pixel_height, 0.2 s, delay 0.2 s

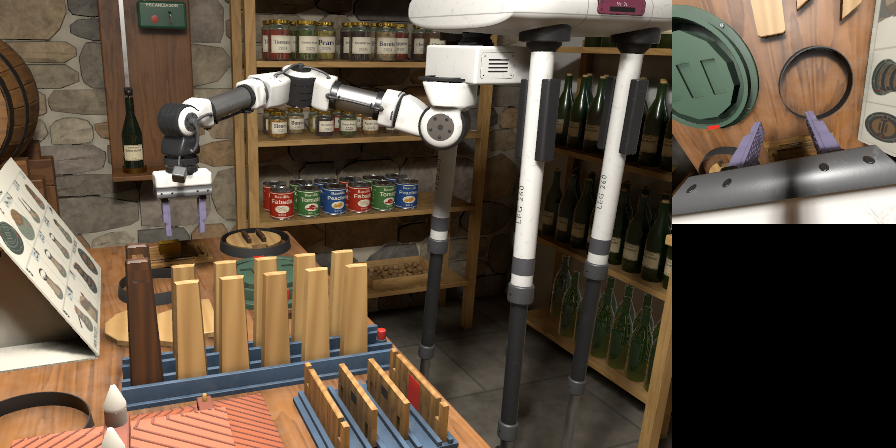R -309 377 1214, 0 100 0, -91 0 -41, 58. Base. Camera 502, 0 29 96, 100 -2 0

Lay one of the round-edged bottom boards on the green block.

R184227125 B522569491
